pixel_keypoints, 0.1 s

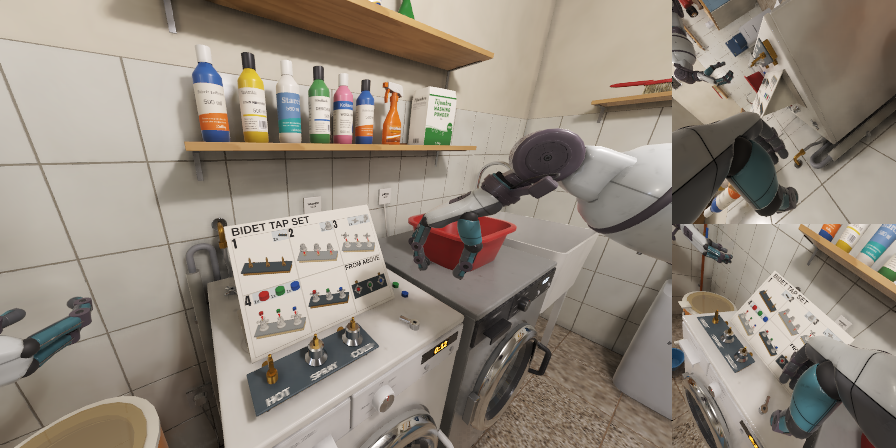R 221 87 473, 0 95 31, -82 -18 54, 47, tips 21 24 153, 30 91 155, 6 92 155. L -470 148 359, -36 -26 90, -92 -5 -38, 50, tips 21 -23 153, 30 -93 155, 6 -94 154. Base. Head -25 18. Camera 433, 0 -95 -31

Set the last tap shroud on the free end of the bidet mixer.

R612478500618566504588555496t500500500m500500500 L132731505174640500240632507t499500500i500500499 B500500500
